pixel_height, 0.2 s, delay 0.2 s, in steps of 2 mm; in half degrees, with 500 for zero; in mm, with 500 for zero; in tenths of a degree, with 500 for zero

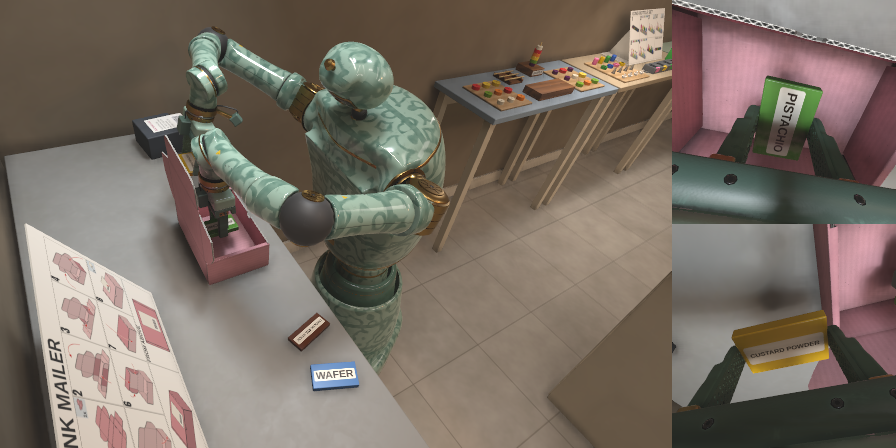R -280 641 894, -22 97 -12, 50 1 -86, 84. L -187 711 744, 0 100 1, 52 1 -85, 49. Base. Camera 1636, 9 67 74, 99 -13 0

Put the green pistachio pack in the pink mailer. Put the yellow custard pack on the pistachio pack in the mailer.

R193163496500500500499 L219238438500500500498 B500500500
